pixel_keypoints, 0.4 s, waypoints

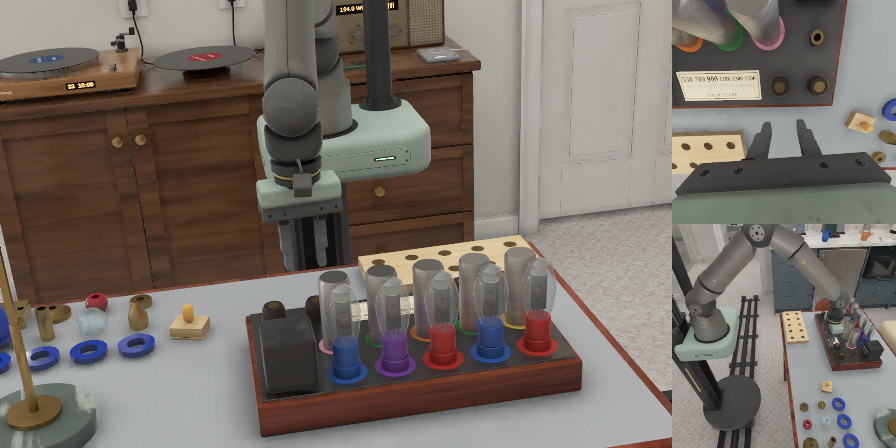R -44 50 1306, 7 92 39, -97 15 -17, 35. Base. Camera 675, -7 -92 -39

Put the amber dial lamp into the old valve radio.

R348455518376564520342576514 B500500500
